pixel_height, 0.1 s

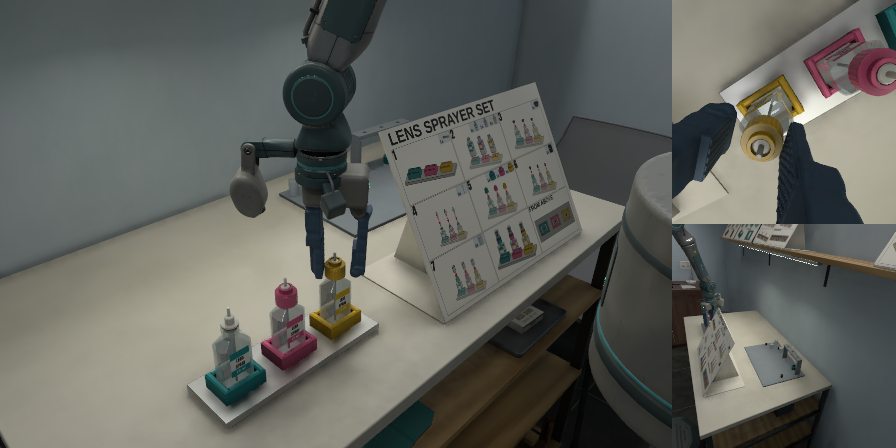R -19 420 650, 0 100 0, -100 0 8, 37. Base. Camera 532, 0 48 88, 100 1 0

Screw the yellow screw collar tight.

R323268112500443500500 B500500500
